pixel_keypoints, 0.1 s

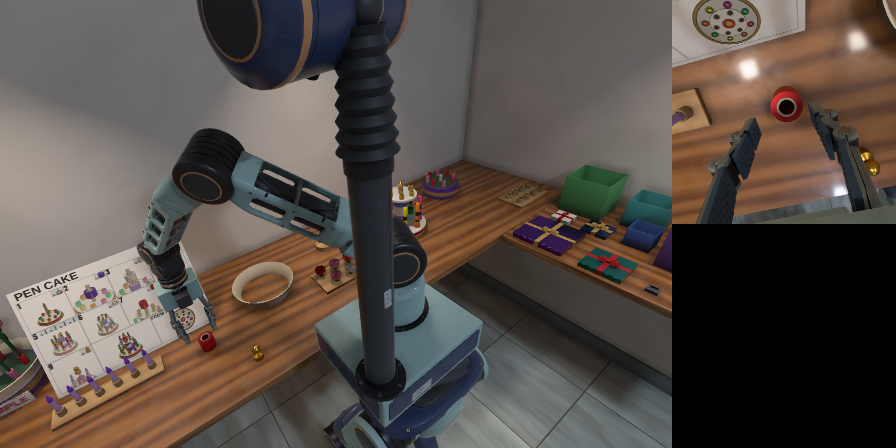R -378 290 913, 10 83 54, 81 -38 44, 62. Base. Camera 773, -11 -84 -53

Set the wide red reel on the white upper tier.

R349610503 B500500500
